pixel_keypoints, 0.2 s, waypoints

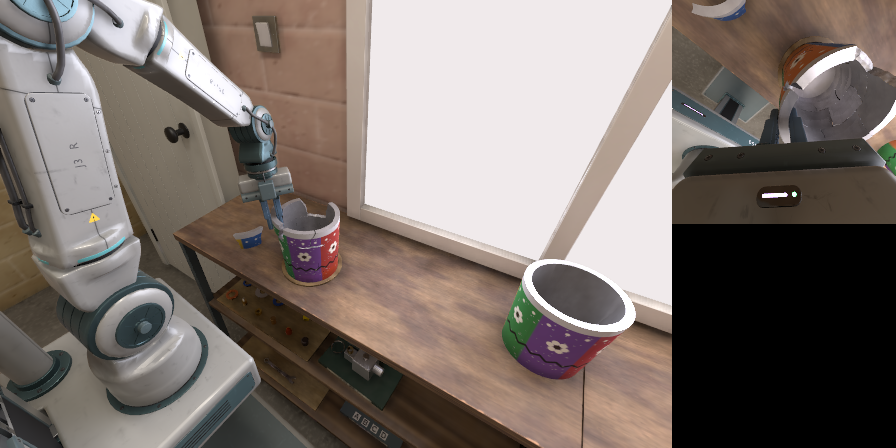R -143 -4 709, 12 86 49, 96 -23 18, 13. Camera 579, -2 -80 -60

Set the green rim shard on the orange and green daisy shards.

R429425502436498505445496501
